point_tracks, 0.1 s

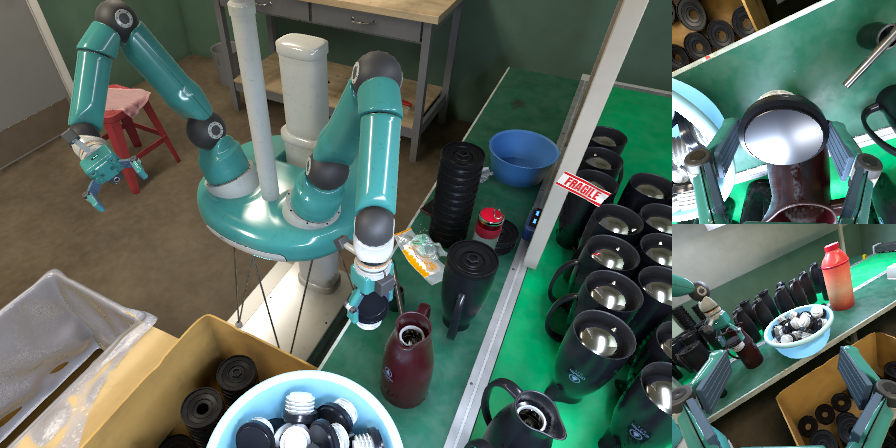R -446 -67 966, 63 58 -52, -74 64 -18, 96. L 72 171 968, 2 72 69, 80 -42 41, 79. Camera 1011, -2 -72 -69
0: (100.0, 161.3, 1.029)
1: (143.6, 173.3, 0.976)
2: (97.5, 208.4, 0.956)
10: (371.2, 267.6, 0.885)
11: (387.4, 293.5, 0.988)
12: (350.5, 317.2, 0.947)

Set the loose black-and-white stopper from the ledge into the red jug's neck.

0: (100.1, 161.3, 1.029)
1: (143.7, 173.2, 0.976)
2: (97.5, 208.3, 0.956)
10: (378.1, 254.1, 0.845)
11: (394.0, 285.8, 0.944)
12: (355.5, 303.1, 0.914)
